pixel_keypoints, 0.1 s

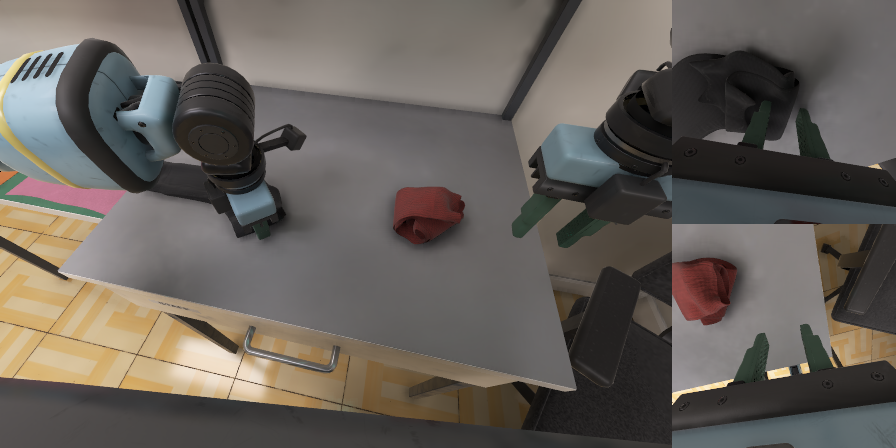R 245 8 325, 0 57 82, 96 23 -15, 40. L -126 -3 450, -6 48 87, 47 79 -41, 32. Base. Head 5 55. Camera 503, 0 -57 -82

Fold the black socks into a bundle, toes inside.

R796388500 L404425508427511509417480502 E499500
